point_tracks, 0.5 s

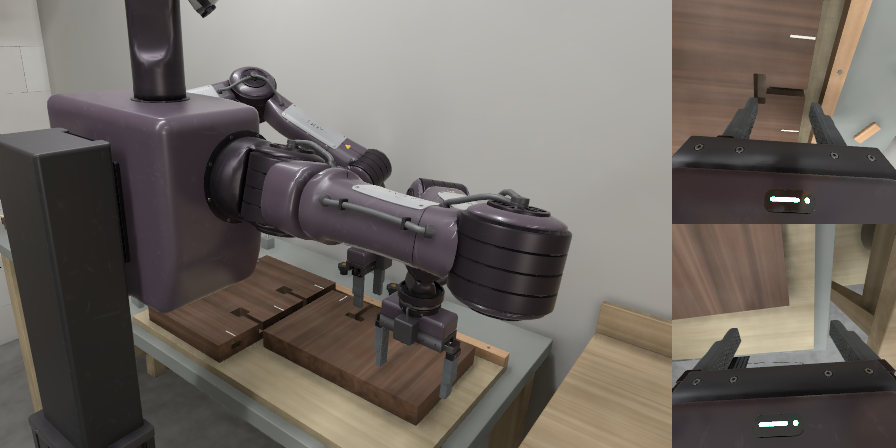R 122 238 848, -4 94 35, 77 25 -59, 110. L 70 153 1145, -3 93 35, 61 -26 74, 63. Base. Camera 630, 3 -93 -35
0: (418.5, 305.6, 0.806)
1: (378.3, 355.3, 0.886)
2: (447.6, 389.5, 0.810)
10: (370.3, 242.7, 1.102)
11: (377.9, 287.1, 1.176)
12: (356.0, 301.0, 1.114)
base: (0.000, 0.000, 0.000)

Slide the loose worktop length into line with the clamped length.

0: (412.0, 305.2, 0.810)
1: (372.2, 355.4, 0.889)
2: (442.2, 387.7, 0.815)
10: (370.4, 242.8, 1.102)
11: (377.9, 287.2, 1.176)
12: (356.1, 301.1, 1.114)
